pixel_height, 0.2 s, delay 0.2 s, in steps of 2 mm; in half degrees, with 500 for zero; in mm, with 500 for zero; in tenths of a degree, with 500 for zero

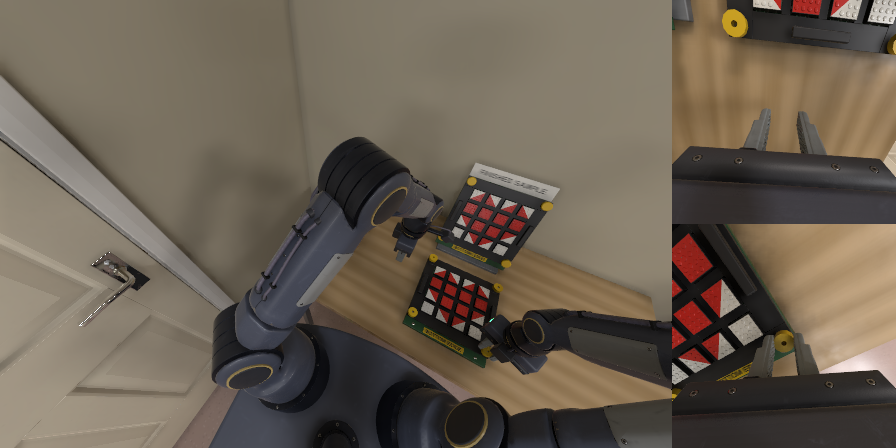R 392 679 104, 0 100 0, 56 0 -83, 23. L 206 644 370, 0 100 -1, -50 -1 -87, 32. Base. Camera 1546, 0 80 60, 100 0 0

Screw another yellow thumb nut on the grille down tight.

R488350433500500500492 L431253444501451500500 B500500500
